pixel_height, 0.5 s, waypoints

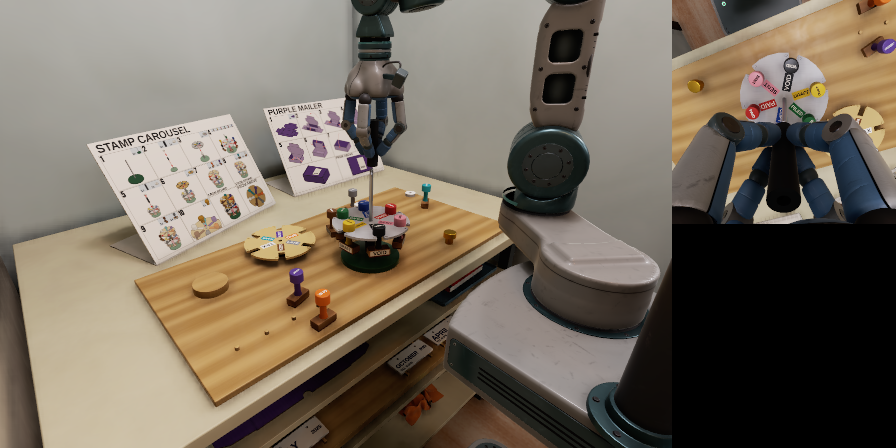R 68 187 738, 0 100 0, -91 0 42, 15, tips 0 -17 156, 17 0 157, 0 17 157, -18 0 157. Base. Camera 452, -1 43 90, 100 2 0

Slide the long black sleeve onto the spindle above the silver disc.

R371152254501500501485t500511495i482500490m500481490r517500491 B500500500
